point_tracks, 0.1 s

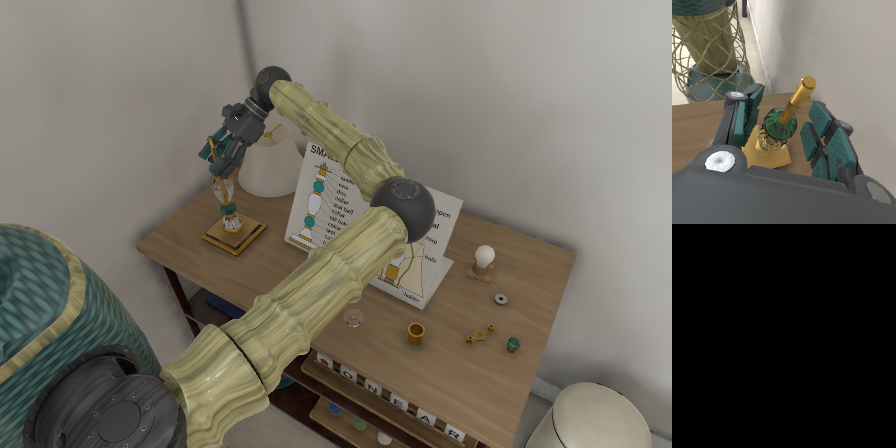R -290 -149 1134, -63 75 18, -53 -59 60, 58. Base. Camera 943, -3 -70 -71
0: (244.6, 121.9, 1.112)
1: (221.1, 169.7, 1.110)
2: (208.8, 153.1, 1.157)
base: (0.000, 0.000, 0.000)

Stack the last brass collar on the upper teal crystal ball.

0: (256.1, 115.4, 1.117)
1: (232.7, 162.9, 1.114)
2: (220.0, 146.6, 1.162)
base: (0.000, 0.000, -0.001)
